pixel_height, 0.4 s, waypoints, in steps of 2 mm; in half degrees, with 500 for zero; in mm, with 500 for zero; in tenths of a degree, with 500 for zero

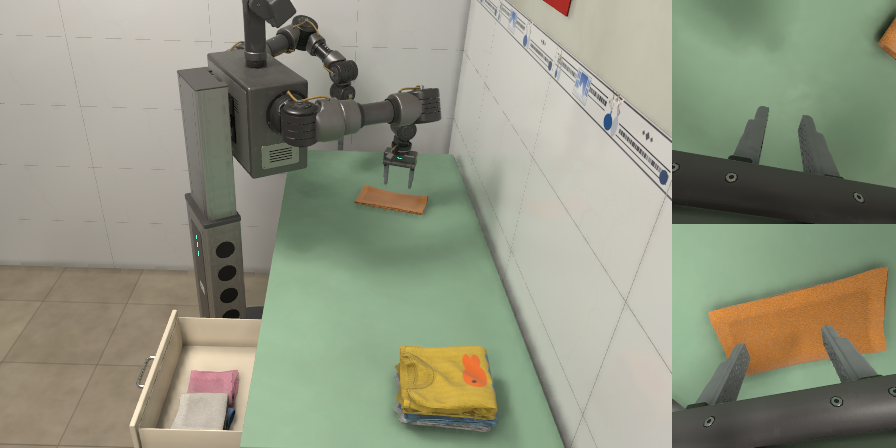R 249 961 1829, 0 100 0, -95 0 30, 76. L 47 931 2073, 0 100 0, -4 0 -100, 32. Base. Camera 1838, 2 53 85, 100 -3 0

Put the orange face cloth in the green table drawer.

R392198400 L340144453 B500500500
